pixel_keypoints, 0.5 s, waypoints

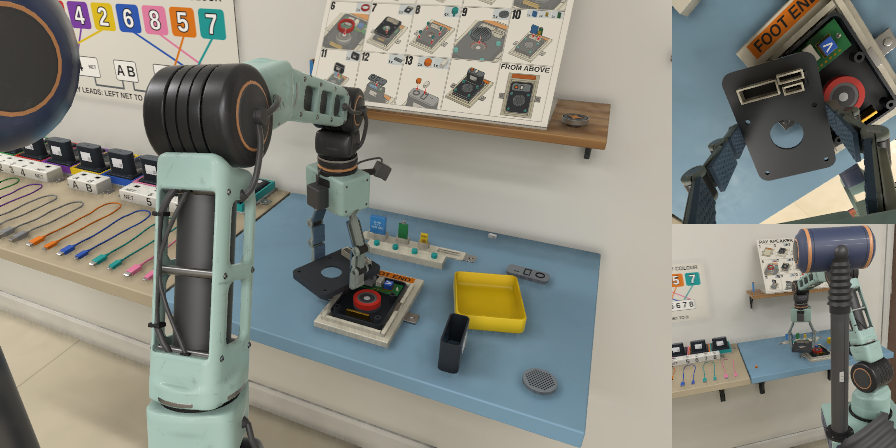R 1 72 951, -1 88 48, 63 37 -68, 93. Base. Camera 578, -1 -88 -48

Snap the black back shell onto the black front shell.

R533489465505573447559594486 B500500500
